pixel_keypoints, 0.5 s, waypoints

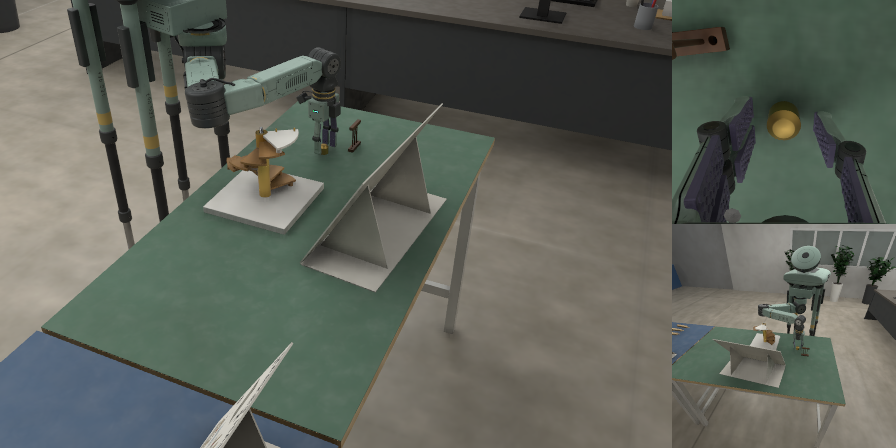R -36 -232 1893, -1 81 59, -52 49 -70, 51. Base. Camera 947, 1 -81 -58

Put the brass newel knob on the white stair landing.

R487324500490376494483384507 B500500500
